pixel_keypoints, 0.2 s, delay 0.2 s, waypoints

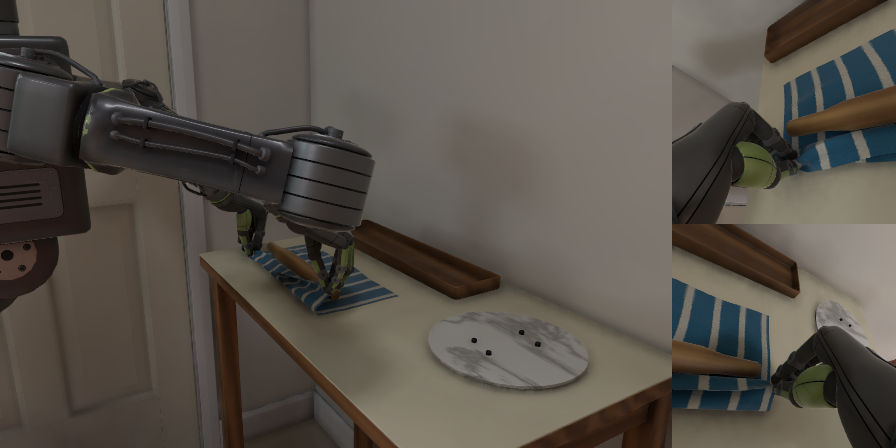R -13 95 919, 0 96 28, 99 -3 11, 0, tips 13 43 125, 21 51 126, 5 50 126, -13 47 122, -27 49 109. L -177 54 1197, 3 96 29, -64 24 -73, 0, tips 14 -39 125, 21 -51 126, 4 -50 125, -13 -47 122, -27 -49 109. Base. Camera 396, 0 -96 -28

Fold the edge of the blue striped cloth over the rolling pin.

R491479499485585500497584500t503516494i499489496m500495498r500500500l500500500 L413444496413528497420524497t502481493i499509497m501503499r500500500l500499500 B499500500
